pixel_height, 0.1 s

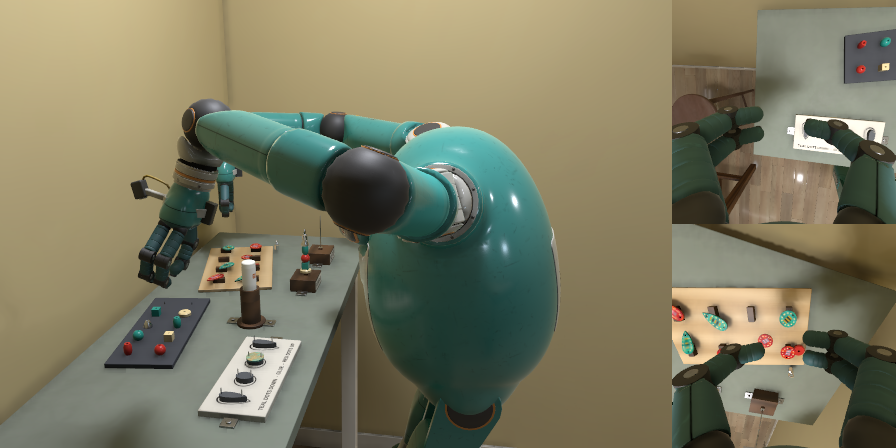R -293 460 1574, -2 100 -1, -14 0 99, 37, tips 0 -28 130, 12 26 131, -12 27 131. L -251 344 840, -32 94 -9, 15 14 98, 40, tips 0 29 130, 12 -28 131, -12 -28 131. Base. Camera 577, 0 30 95, 100 1 0

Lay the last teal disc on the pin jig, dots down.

R226226079501499499501t500500500i500500500m500500500 L164279233500500500501t500500500i500500500m500500500
